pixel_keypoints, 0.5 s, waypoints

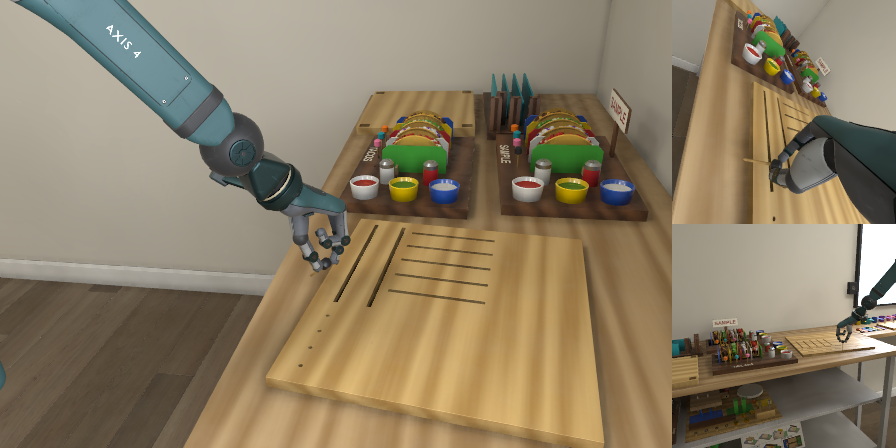R -18 53 819, 10 90 42, 82 -31 48, 3, tips 15 36 124, 15 65 125, 7 44 70. Base. Camera 495, -6 -88 -46

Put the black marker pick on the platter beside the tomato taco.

R462429519481548499489540501t500501500i500499500m500500501
